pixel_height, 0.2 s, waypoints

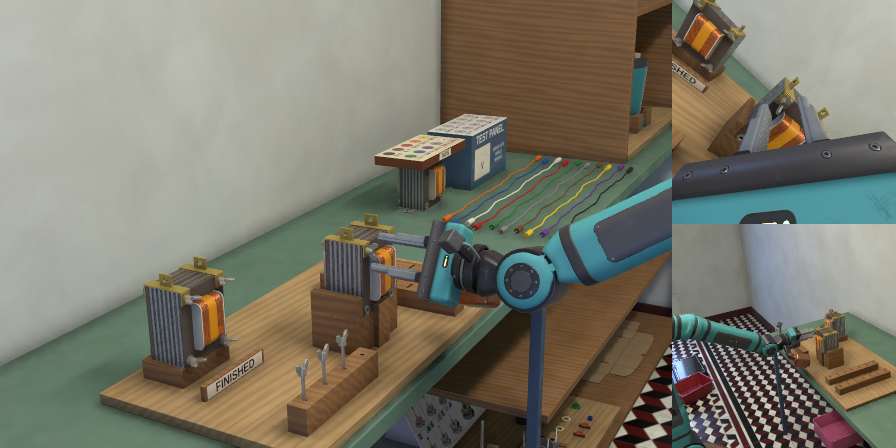R 57 470 1291, -86 0 51, 26 -86 44, 34. Base. Camera 653, -1 31 95, 100 3 0

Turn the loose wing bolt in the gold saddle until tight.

R383253182567501460500 B500500500
